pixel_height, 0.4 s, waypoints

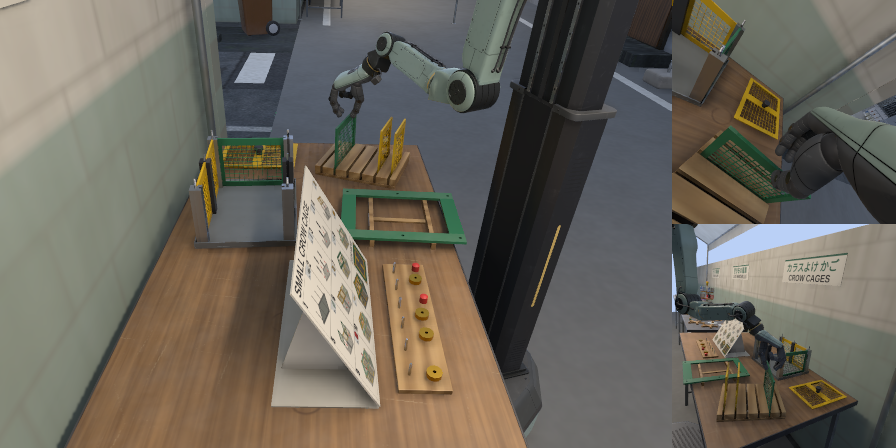R 50 550 1500, 2 98 20, -94 -5 33, 23, tips 19 36 148, 31 78 150, 8 78 149, -13 48 80. Base. Camera 737, 1 55 84, 100 -3 0

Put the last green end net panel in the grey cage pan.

R346117168500500500490t500505500i500494500m500494500r500500500 B500500500
